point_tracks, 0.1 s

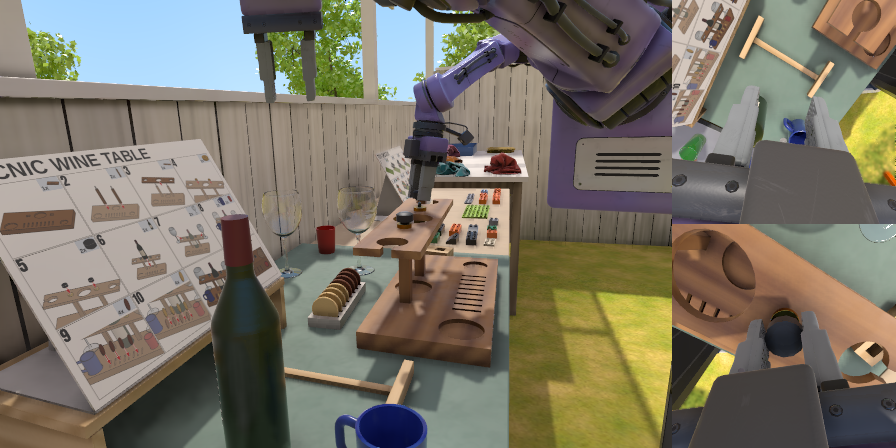R 183 -66 970, -11 98 18, -33 -21 92, 31. L -60 -176 584, 5 90 44, 100 -4 -3, 42. Base. Camera 1153, -5 -97 -24
0: (426.6, 137.4, 0.948)
1: (424.5, 194.4, 0.946)
2: (412.9, 191.1, 0.993)
10: (280.0, -12.4, 0.532)
11: (312.9, 89.0, 0.583)
12: (266.2, 91.4, 0.585)
base: (0.000, 0.000, 0.000)

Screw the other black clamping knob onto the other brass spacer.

0: (426.5, 140.6, 0.950)
1: (420.7, 196.5, 0.962)
2: (416.2, 195.1, 0.980)
10: (279.8, -12.4, 0.532)
11: (312.8, 89.0, 0.583)
12: (266.0, 91.4, 0.585)
